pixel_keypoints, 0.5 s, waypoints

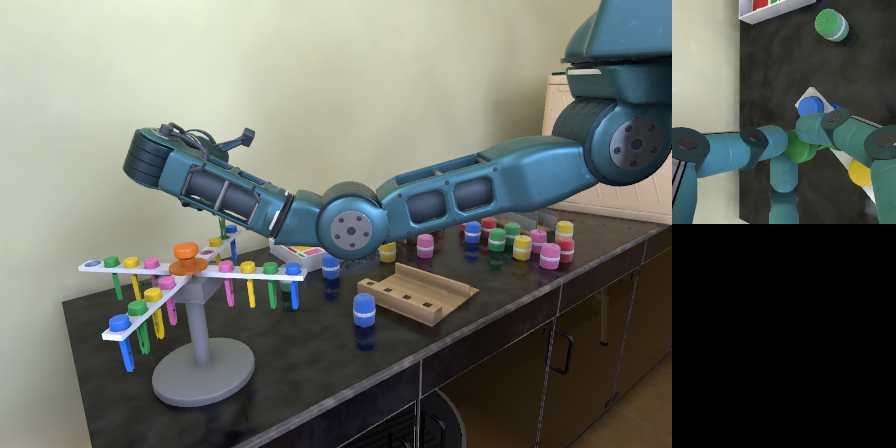R -214 -47 793, 7 44 90, -2 90 -44, 12, tips 0 -7 146, 16 9 151, -15 9 151. Base. Camera 475, -4 -95 -32

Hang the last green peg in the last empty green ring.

R364447520387487514385502521t500500500i483490491m517490491 B500500500
